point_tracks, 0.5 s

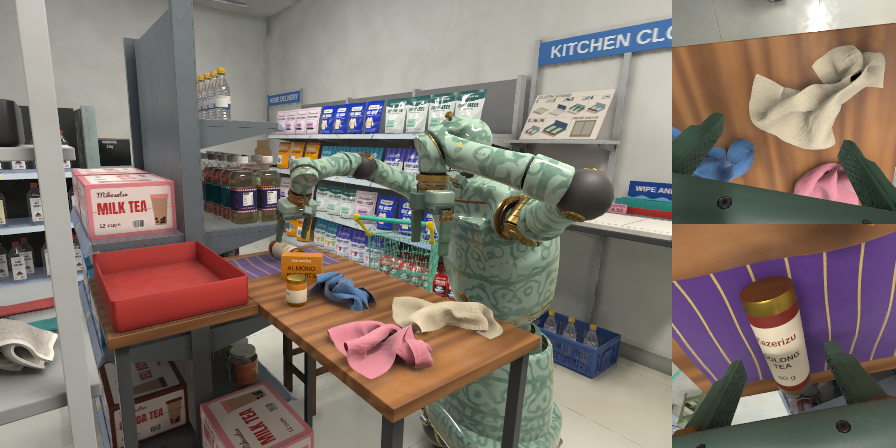R -135 37 1233, -22 86 46, -81 10 -57, 75. L 205 42 894, -1 98 20, 28 20 -94, 110. Base. Camera 374, 2 -98 -20
0: (297.5, 200.3, 1.178)
1: (304.0, 233.2, 1.260)
2: (276.7, 237.0, 1.206)
10: (431.0, 187.9, 0.870)
11: (443.3, 249.6, 0.833)
12: (414.0, 235.4, 0.955)
base: (0.000, 0.000, 0.000)

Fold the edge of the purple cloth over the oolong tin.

0: (299.0, 195.9, 1.217)
1: (305.2, 229.6, 1.291)
2: (282.0, 232.7, 1.244)
10: (407.5, 187.6, 0.945)
11: (410.8, 243.3, 0.915)
12: (399.9, 232.6, 1.022)
